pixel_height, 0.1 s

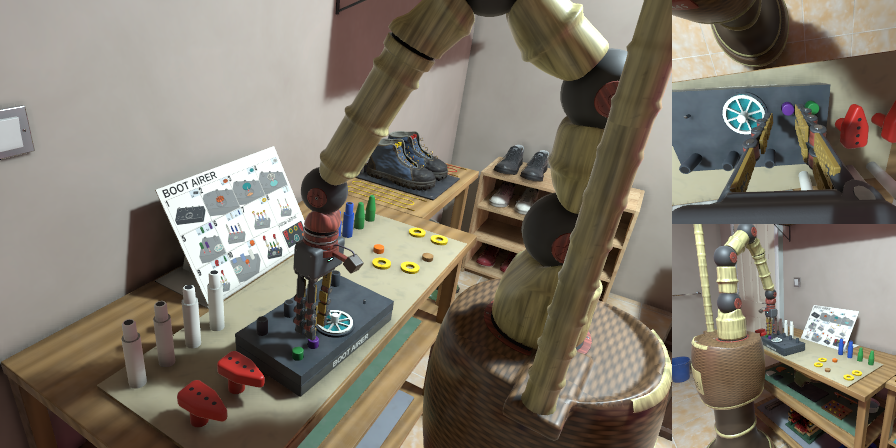R -5 627 803, -2 100 -3, -62 -4 -79, 37. Camera 741, 3 45 89, 100 -6 0

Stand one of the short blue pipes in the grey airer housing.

R317299138500500500500
